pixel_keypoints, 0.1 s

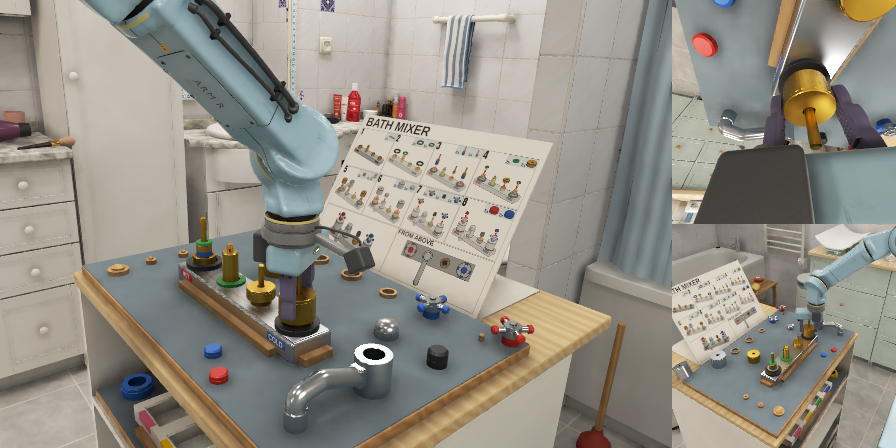R -56 102 640, -5 95 30, 32 -27 91, 46. Base. Camera 1179, 4 -95 -30

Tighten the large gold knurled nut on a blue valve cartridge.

R449482509428631526464611493 B500500500
